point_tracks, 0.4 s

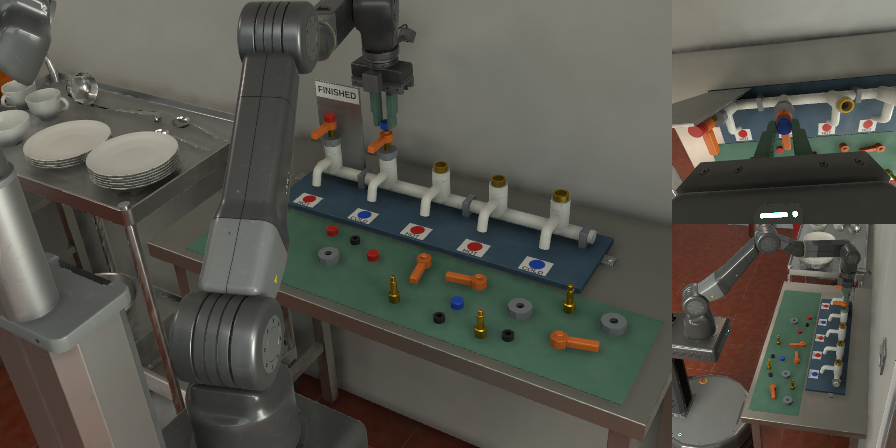R 96 -202 1604, 9 83 55, 82 25 -51, 21. Base. Camera 894, -9 -83 -55
0: (380.4, 61.4, 1.538)
1: (375.3, 117.4, 1.614)
2: (393.1, 121.2, 1.594)
base: (0.000, 0.000, 0.000)

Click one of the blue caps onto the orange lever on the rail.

0: (380.8, 67.6, 1.545)
1: (378.1, 123.5, 1.618)
2: (390.9, 126.3, 1.603)
